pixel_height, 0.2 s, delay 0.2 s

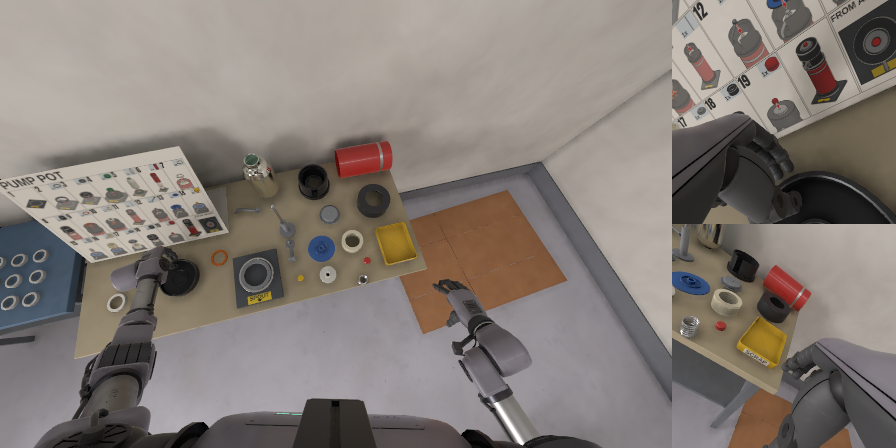R 341 752 8, 0 100 0, -13 0 99, 96, tips 15 -12 123, 26 105 124, 5 106 125, -16 106 122, -40 102 103. L -651 896 170, 4 100 -7, 48 -8 -87, 22, tips 16 -29 124, 22 -65 126, 5 -66 125, -11 -40 66, -27 -37 60. Base. Camera 924, 0 94 35, 100 0 0

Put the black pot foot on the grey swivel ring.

R443303173 L173260028500500500489t499495500i500508499m500507500r500500500l500500500 B500500500
